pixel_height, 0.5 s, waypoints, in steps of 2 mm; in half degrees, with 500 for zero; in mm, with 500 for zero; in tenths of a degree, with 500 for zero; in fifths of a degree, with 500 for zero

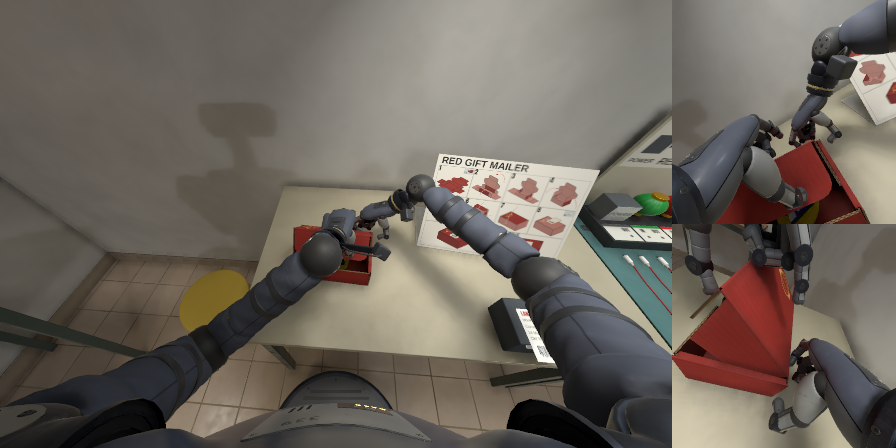R 104 577 432, -7 98 -19, -94 0 34, 34, tips 15 13 109, 15 80 110, 6 44 75, -10 40 66, -21 39 59. L 41 475 361, 21 93 30, -11 33 -94, 58, tips 17 4 123, 15 -94 126, 6 -44 75, -10 -40 66, -22 -39 60. Base. Head 0 50. Camera 1417, 0 77 64, 100 0 0

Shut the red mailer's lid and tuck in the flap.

R367235420500500500499t501500500i500499500m500500500r500500500l500500500 L350241454470499505496t500496501i500500500m500500500r500500500l500500500 B500500500 E500500
